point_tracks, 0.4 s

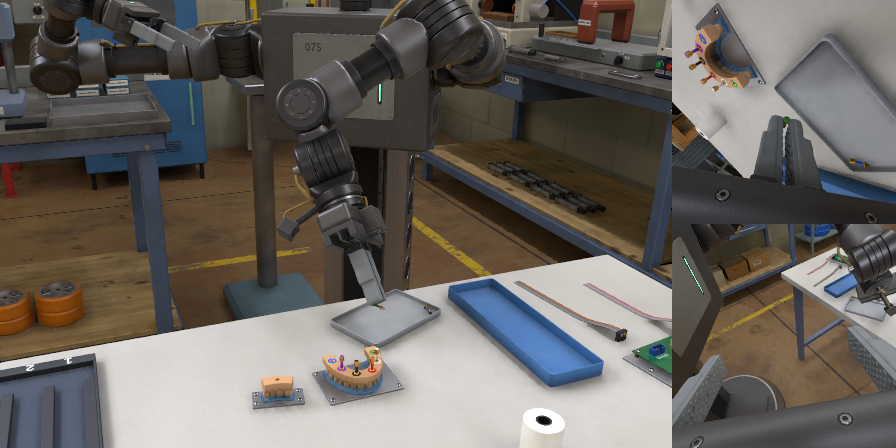R -272 -316 1178, 89 46 -1, -15 27 -95, 110. L 52 95 908, 33 90 -29, 39 15 91, 5. Camera 480, 0 -93 -37
0: (119.0, 11.4, 1.180)
1: (192.8, 42.2, 1.240)
2: (165.1, 43.0, 1.117)
10: (344.2, 213.9, 0.942)
11: (376.9, 294.2, 0.919)
12: (370.7, 293.3, 0.896)

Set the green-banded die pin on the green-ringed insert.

0: (119.2, 11.4, 1.181)
1: (192.9, 42.2, 1.241)
2: (165.2, 43.0, 1.117)
10: (344.5, 210.4, 0.940)
11: (369.7, 293.3, 0.916)
12: (378.7, 287.3, 0.897)
